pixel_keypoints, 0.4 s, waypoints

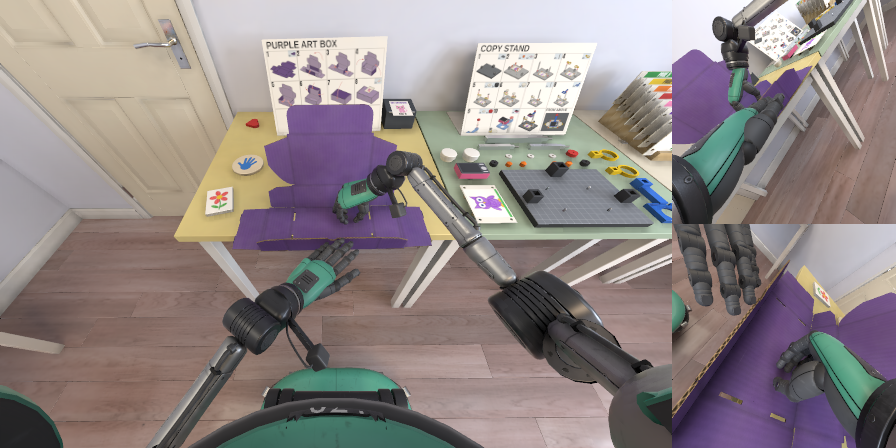R 41 -13 640, 2 52 85, -100 -2 3, 14, tips 15 33 124, 21 61 125, 4 62 125, -12 62 122, -27 64 110. L -14 145 524, 18 39 90, -57 79 -23, 30, tips 55 -104 74, 27 -144 97, 4 -154 101, -16 -148 93, -39 -121 88. Base. Head 0 45. Camera 1279, 0 -61 -79

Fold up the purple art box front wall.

R515457522522497517506496518t500500500i501522503m500500500r500500500l500500500 L444554432453597433474569438t500500500i500501501m501500501r498506507l499498497 B500500500
